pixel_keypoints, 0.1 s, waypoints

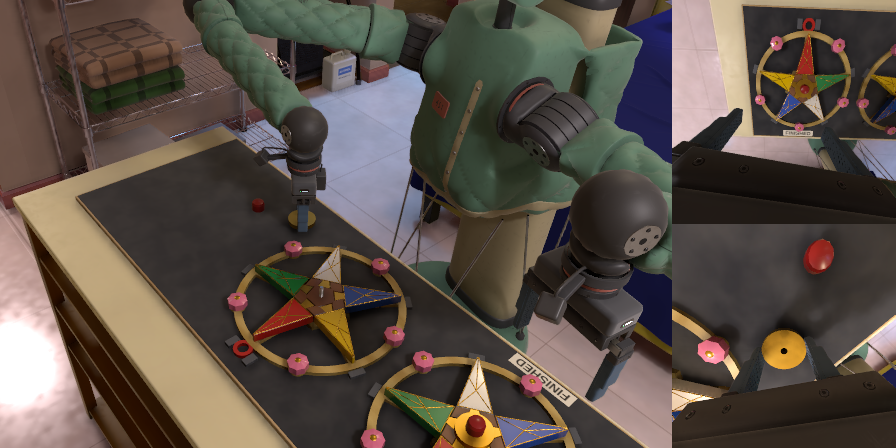R -71 -16 1300, -6 78 63, -7 -63 77, 56. L 264 153 738, -6 78 63, -49 -57 66, 110. Camera 842, 6 -78 -63

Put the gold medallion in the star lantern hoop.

R468402479467490482466460479 L750580500682634500761749500
